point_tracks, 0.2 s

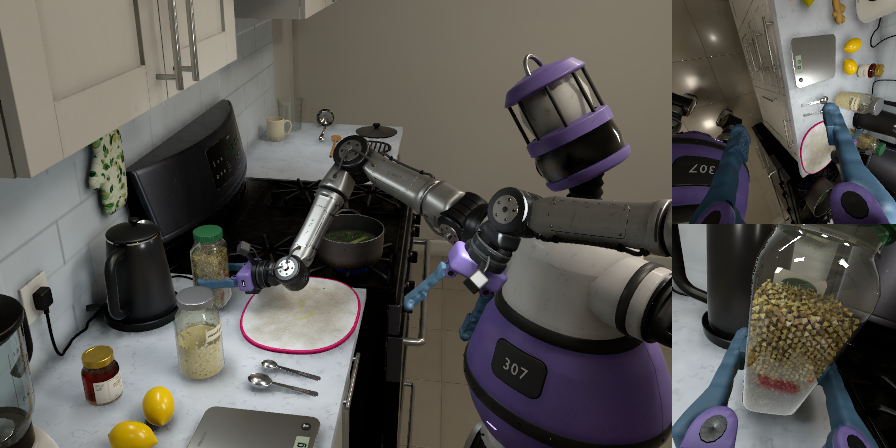R -301 125 1544, -95 5 32, 27 -39 88, 77. L 163 146 1012, -49 78 39, -87 -47 -16, 90. Camera 828, 0 -91 -41
0: (255.9, 273.4, 1.506)
1: (201.9, 284.1, 1.502)
2: (219.7, 265.7, 1.587)
10: (482.0, 258.1, 0.965)
11: (408.4, 299.2, 1.003)
12: (466.7, 330.5, 1.021)

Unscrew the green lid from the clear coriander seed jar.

0: (255.7, 275.6, 1.509)
1: (202.7, 285.4, 1.509)
2: (218.6, 268.6, 1.585)
10: (482.7, 258.5, 0.964)
11: (409.0, 299.6, 1.002)
12: (467.4, 330.9, 1.020)
